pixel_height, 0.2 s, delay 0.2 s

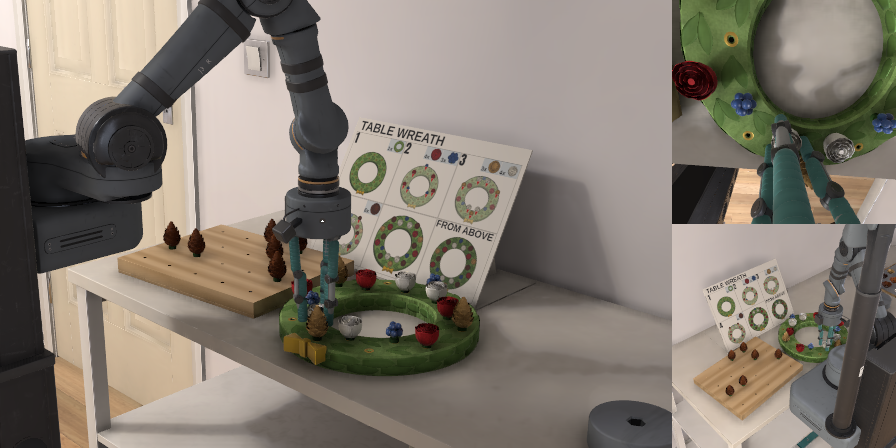R -24 593 1419, 0 100 0, 99 0 13, 35. Camera 649, 0 30 95, 100 -1 0

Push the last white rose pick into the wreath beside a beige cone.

R318312055500500500514
